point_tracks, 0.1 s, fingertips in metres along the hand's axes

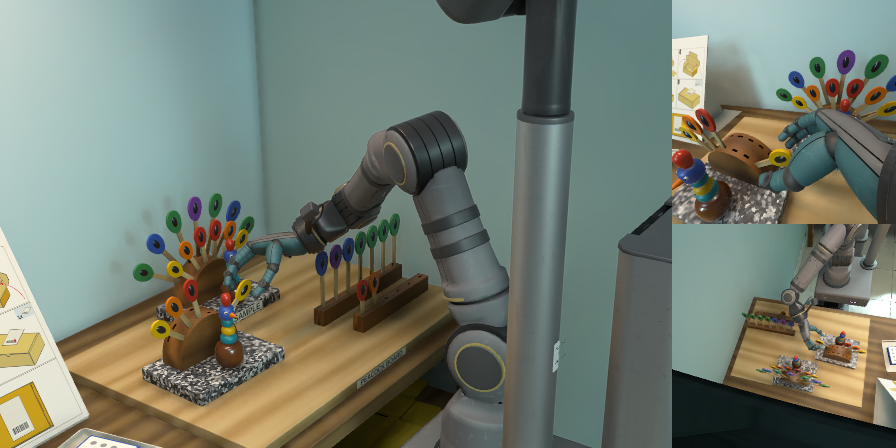R -143 97 1446, -47 83 -31, -77 -21 60, 46, tips 12 10 105, 18 69 105, 3 69 105. Base. Camera 717, -2 -94 -35
0: (280.1, 221.2, 1.484)
1: (258.1, 290.3, 1.427)
2: (228.0, 279.9, 1.466)
3 thumb: (0.012, 0.010, 0.105)
4 index: (0.018, 0.069, 0.105)
5 middle: (0.003, 0.069, 0.105)
base: (0.000, 0.000, 0.000)

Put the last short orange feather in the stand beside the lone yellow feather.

0: (282.0, 217.6, 1.486)
1: (260.2, 286.6, 1.429)
2: (229.9, 276.2, 1.469)
3 thumb: (0.013, 0.010, 0.105)
4 index: (0.017, 0.068, 0.106)
5 middle: (0.003, 0.069, 0.106)
